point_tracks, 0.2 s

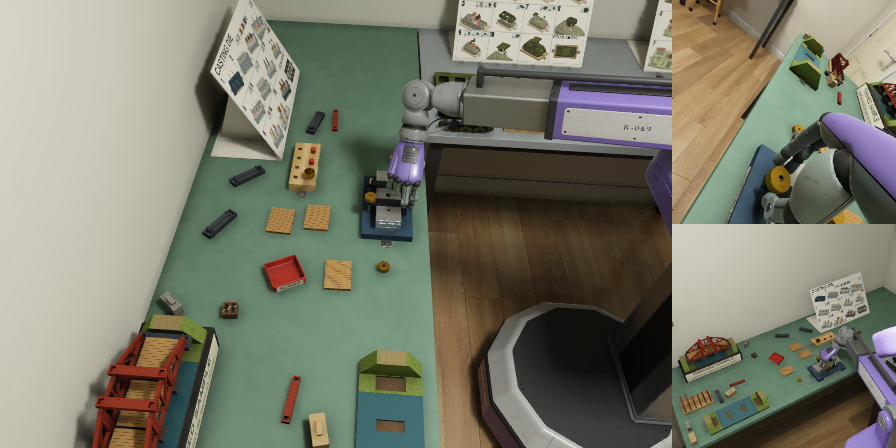R 169 -62 1256, -3 65 76, -19 74 -65, 30, tips 15 25 122, 23 70 123, 6 70 123, -9 31 79, -18 33 70. Base. Camera 975, 2 -66 -75
0: (415.1, 157.8, 1.165)
1: (408.8, 188.7, 1.272)
2: (406.6, 204.0, 1.240)
3: (0.015, 0.025, 0.122)
4: (0.023, 0.070, 0.123)
5: (0.006, 0.070, 0.123)
6: (-0.009, 0.031, 0.079)
7: (-0.018, 0.033, 0.070)
base: (0.000, 0.000, 0.000)

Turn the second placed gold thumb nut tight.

0: (414.1, 157.4, 1.165)
1: (402.9, 189.3, 1.270)
2: (412.2, 203.7, 1.240)
4: (0.023, 0.069, 0.123)
5: (0.007, 0.070, 0.123)
6: (-0.009, 0.031, 0.078)
